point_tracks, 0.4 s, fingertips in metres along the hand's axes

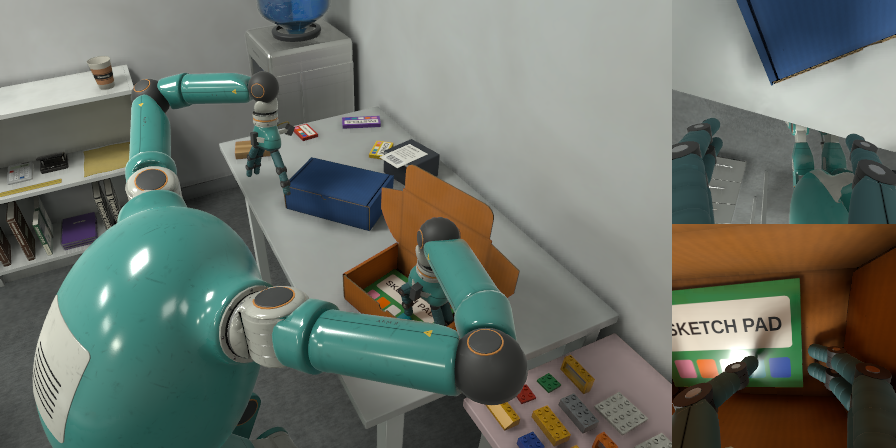R 175 198 1078, -2 74 67, 63 52 -57, 54, tips 0 -37 145, 12 34 146, -12 34 146. L -170 -112 1343, -1 88 48, 64 37 -67, 126, tips 0 77 145, 12 -76 145, -12 -76 146. Base. Camera 855, -4 -79 -62
0: (428.9, 280.6, 0.998)
1: (408.0, 309.0, 1.099)
2: (434.3, 331.8, 1.057)
3 thumb: (0.000, -0.037, 0.145)
4 index: (0.012, 0.034, 0.146)
5 middle: (-0.012, 0.034, 0.146)
10: (265.4, 133.4, 1.286)
11: (284.8, 188.1, 1.294)
12: (252.6, 170.1, 1.392)
13 thumb: (0.000, 0.077, 0.145)
14 index: (0.012, -0.076, 0.145)
15 middle: (-0.012, -0.076, 0.146)
base: (0.000, 0.000, 0.000)

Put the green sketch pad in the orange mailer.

0: (426.4, 278.3, 1.003)
1: (411.1, 312.2, 1.096)
2: (433.6, 329.8, 1.057)
3 thumb: (0.000, -0.030, 0.145)
4 index: (0.012, 0.029, 0.146)
5 middle: (-0.012, 0.029, 0.146)
10: (265.5, 133.3, 1.286)
11: (284.7, 188.1, 1.295)
12: (252.8, 169.7, 1.393)
13 thumb: (0.000, 0.078, 0.144)
